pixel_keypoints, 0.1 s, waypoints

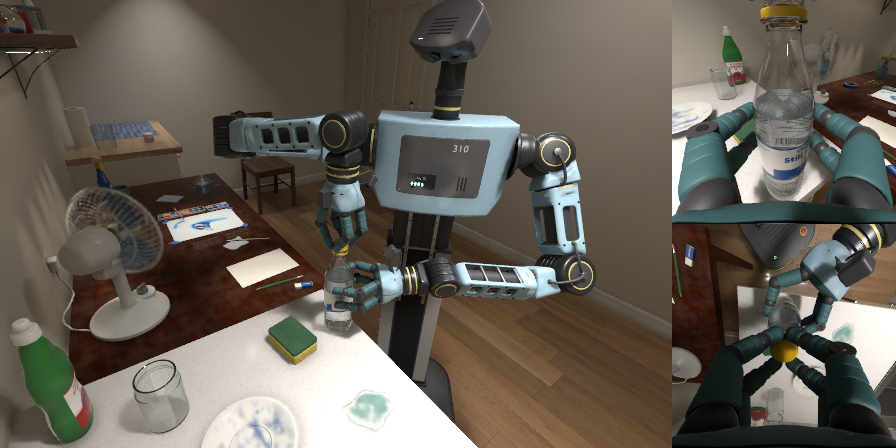R 9 37 657, -2 89 46, 68 35 -65, 1, tips 20 -8 129, 19 9 129, -19 9 129, -19 -9 129. L 8 137 709, -99 10 3, -2 -46 89, 51, tips 19 33 130, 19 -34 131, -19 -34 131, -19 33 131. Camera 556, 2 -89 -46

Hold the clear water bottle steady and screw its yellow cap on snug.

R505445503501526500506531506t499509496i500483492m500484492r500518491 L557585499502581490503604509t500488498i500519496m500519496r500481496
